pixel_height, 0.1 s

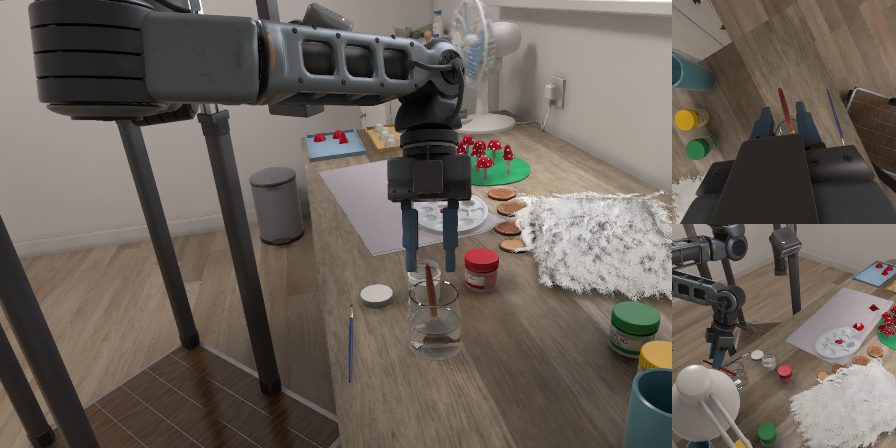R 79 306 527, -9 88 -46, -98 0 20, 34. Camera 469, -5 42 91, 99 11 0

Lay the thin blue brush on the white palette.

R430261163500500500500
